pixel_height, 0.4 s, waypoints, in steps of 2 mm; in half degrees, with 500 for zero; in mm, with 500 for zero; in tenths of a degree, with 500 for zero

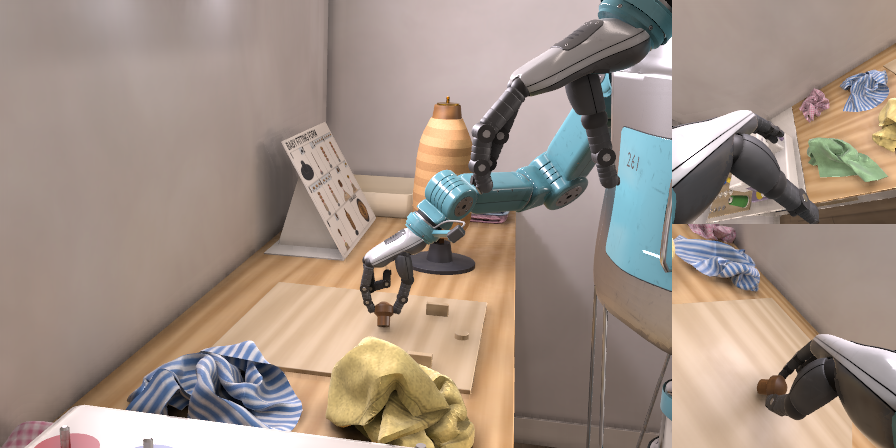R 93 461 1302, -2 100 -6, -100 -2 0, 16, tips 15 25 124, 16 68 125, 7 44 63. L 188 120 693, 0 100 0, 99 0 13, 96, tips 15 12 123, 21 -106 124, 4 -106 125. Base. Camera 1289, 1 24 97, 100 -2 0

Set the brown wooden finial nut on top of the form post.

R383304416536500501485t501511498i501489498m500500500 L545173585500500500500 B500500500
